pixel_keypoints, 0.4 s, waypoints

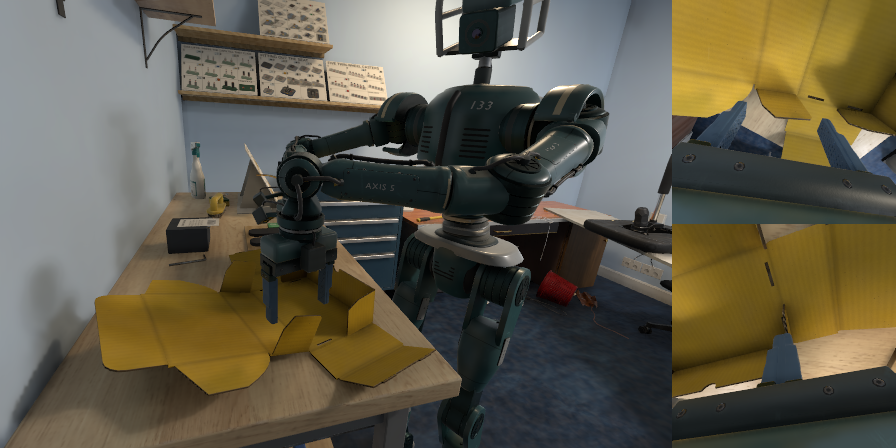R -103 68 800, -7 96 27, -57 -26 78, 0. L -60 129 528, -5 95 31, 77 -16 62, 88. Base. Camera 1267, 5 -95 -29

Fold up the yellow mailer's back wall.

R460477510461549512457545512 L469543528488630510444655542 B500500500
